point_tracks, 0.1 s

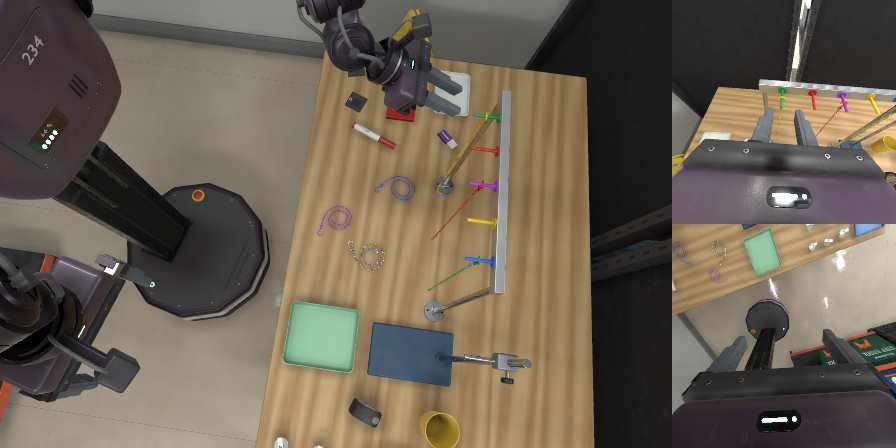R -251 117 492, -1 28 96, -37 89 -26, 110. L 194 -208 730, 85 27 45, -15 95 -28, 30. Base. Camera 1873, 1 -28 -96
0: (45.9, 320.9, 0.377)
1: (140.3, 274.3, 0.509)
2: (81.8, 384.7, 0.475)
10: (394.7, 67.0, 0.675)
11: (450.2, 111.2, 0.723)
12: (452.6, 85.2, 0.737)
base: (0.000, 0.000, 0.000)

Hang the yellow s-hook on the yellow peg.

0: (46.4, 321.0, 0.377)
1: (140.6, 274.2, 0.509)
2: (82.2, 384.6, 0.475)
10: (404.4, 71.5, 0.685)
11: (458.4, 114.8, 0.733)
12: (460.6, 89.0, 0.747)
